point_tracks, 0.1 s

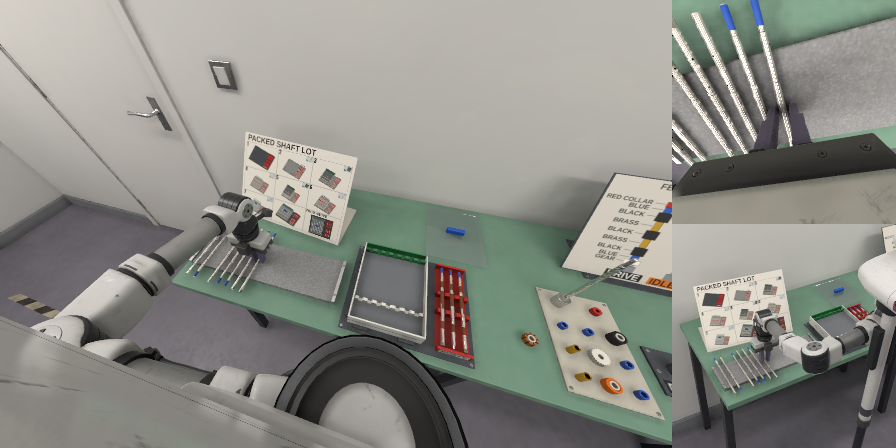R -247 108 717, -1 67 75, 96 21 -18, 17. Base. Head 16 49. Camera 1442, 0 -66 -75
0: (247.1, 233.1, 0.627)
1: (252.6, 255.4, 0.720)
2: (262.9, 258.2, 0.713)
base: (0.000, 0.000, 0.000)
head: (0.281, 0.849)

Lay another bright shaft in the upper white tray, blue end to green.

0: (247.5, 234.1, 0.630)
1: (253.0, 256.2, 0.723)
2: (263.2, 259.0, 0.717)
